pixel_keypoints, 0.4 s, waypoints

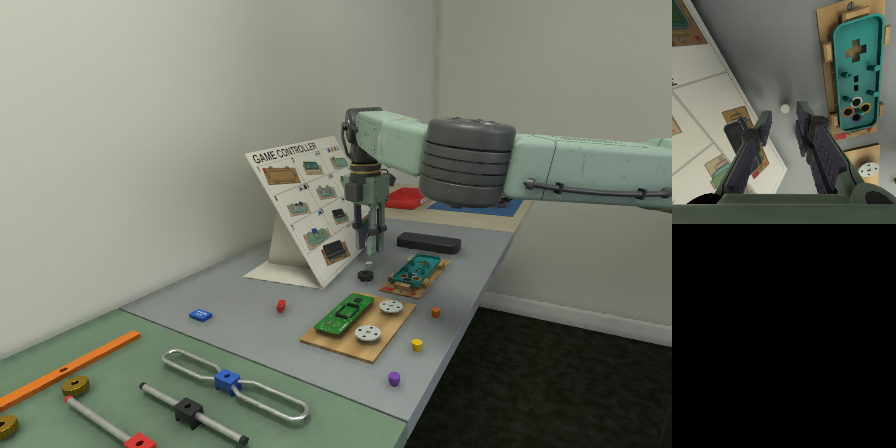R 68 40 848, 5 96 28, 68 17 -71, 31. Base. Camera 342, -4 -96 -28

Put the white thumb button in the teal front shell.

R530465509526540510537550508 B500500500
